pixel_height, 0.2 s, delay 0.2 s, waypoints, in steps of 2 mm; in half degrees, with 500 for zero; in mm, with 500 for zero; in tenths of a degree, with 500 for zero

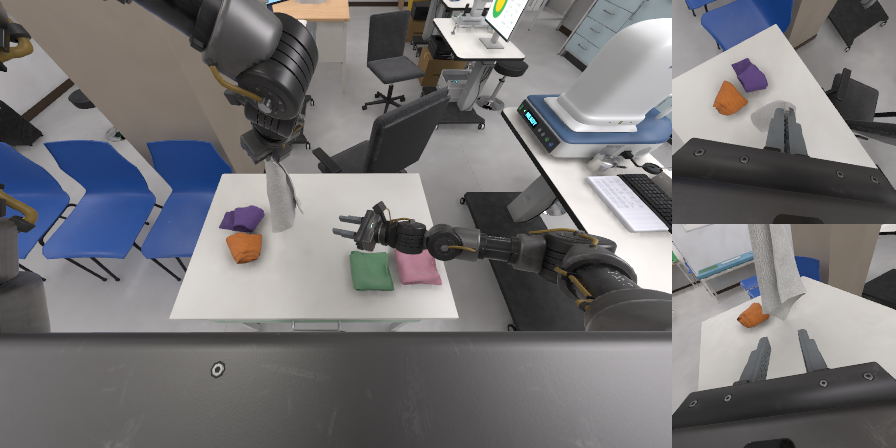R 12 578 361, -87 32 38, 40 0 92, 39. L -161 367 429, -33 83 45, 74 -7 67, 3. Base. Camera 1542, 0 85 53, 100 0 0

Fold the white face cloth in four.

R339224482 L265153588513503477498 B500500499
